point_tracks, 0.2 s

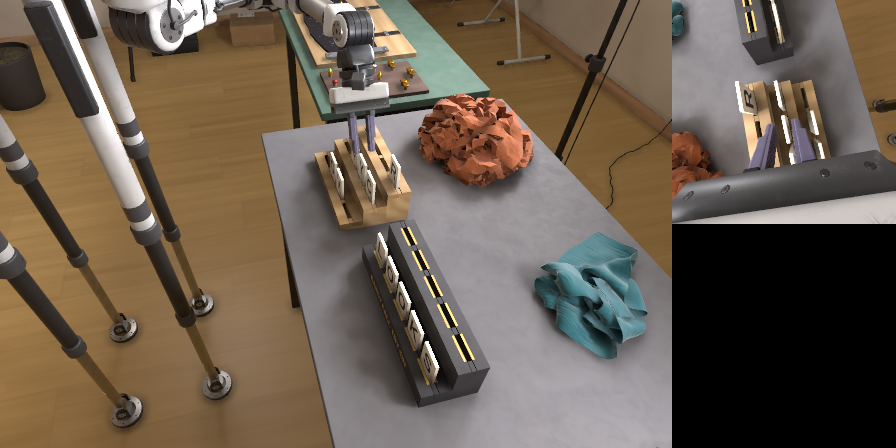R 56 -160 950, 11 94 33, -97 17 -16, 22. Base. Camera 710, 0 -69 -72
0: (356.8, 85.3, 0.910)
1: (371.9, 144.1, 0.953)
2: (352.5, 147.0, 0.946)
base: (0.000, 0.000, 0.000)

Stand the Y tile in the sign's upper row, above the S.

0: (357.0, 89.8, 0.916)
1: (372.1, 148.0, 0.959)
2: (352.8, 151.0, 0.953)
